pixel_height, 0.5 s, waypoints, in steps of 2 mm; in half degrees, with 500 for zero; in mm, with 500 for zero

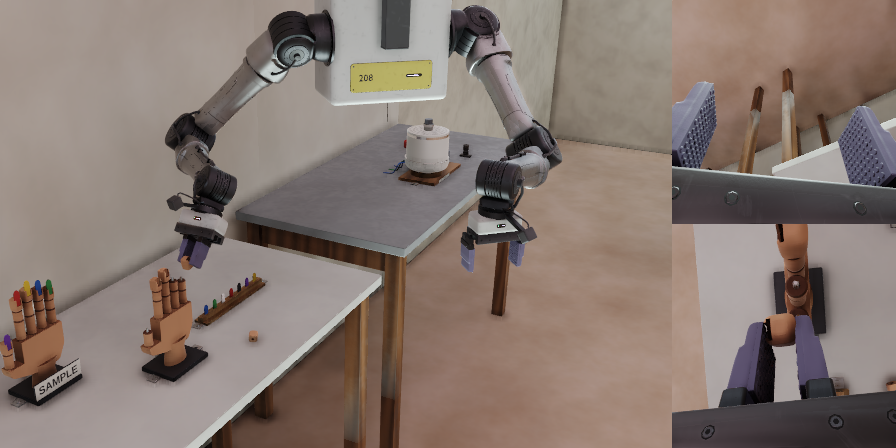R -310 711 1525, -27 78 -57, -91 -1 42, 19. L 317 668 1436, 0 100 0, -96 0 -27, 94. Camera 1719, 0 38 93, 100 0 0

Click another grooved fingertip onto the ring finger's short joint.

R175264505483509509481 L491259526500500500500
